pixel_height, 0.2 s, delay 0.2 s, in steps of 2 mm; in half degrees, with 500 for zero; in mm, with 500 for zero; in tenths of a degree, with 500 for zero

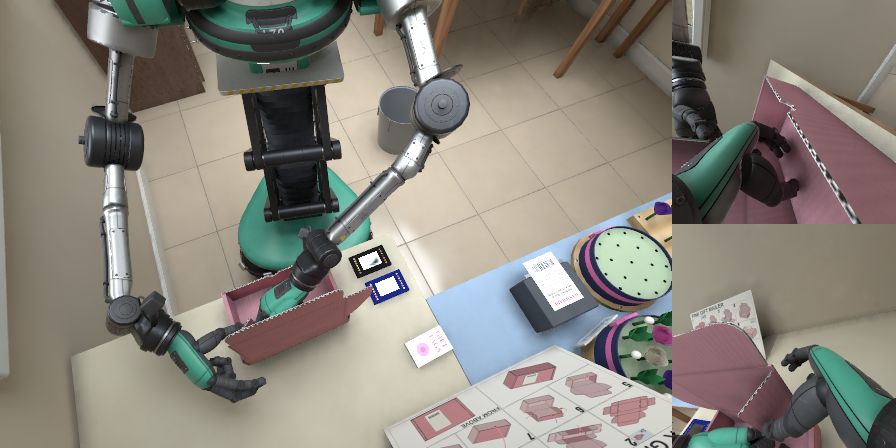R -146 702 73, 81 54 24, 29 -1 -96, 84, tips 15 -3 124, 24 96 125, 6 96 126, -10 40 66, -21 39 60. L -107 825 148, 8 86 -51, 96 8 27, 39, tips 15 -20 124, 24 -74 125, 6 -74 126, -10 -40 67, -21 -39 59. Base. Camera 1605, 1 90 43, 100 -1 0

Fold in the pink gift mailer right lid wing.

R265370451500498500498t501501500i500501500m500500500r500500499l500500500 L284325385501500499509t501503500i503488501r500500500l500500500 B500500500
